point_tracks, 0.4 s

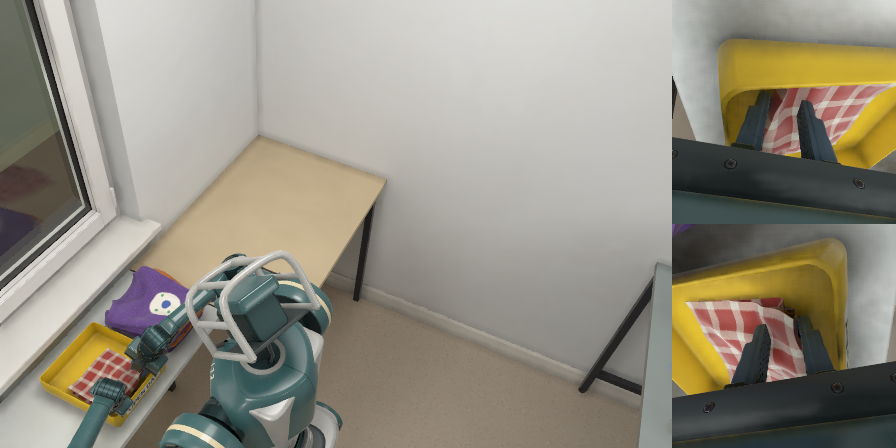R -578 428 1806, -44 56 70, 80 60 2, 29. L -626 500 1729, -27 37 89, -81 -59 0, 29. Base. Camera 1649, 7 -71 -70
0: (147.4, 351.5, 1.722)
1: (131.6, 363.5, 1.806)
2: (145.1, 373.3, 1.807)
10: (110.2, 395.3, 1.622)
11: (105.7, 395.4, 1.729)
12: (119.6, 405.6, 1.729)
base: (0.000, 0.000, 0.000)

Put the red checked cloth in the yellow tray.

0: (149.7, 345.7, 1.695)
1: (132.1, 357.1, 1.779)
2: (148.5, 369.1, 1.780)
10: (110.8, 391.9, 1.591)
11: (104.4, 391.0, 1.698)
12: (121.8, 403.7, 1.698)
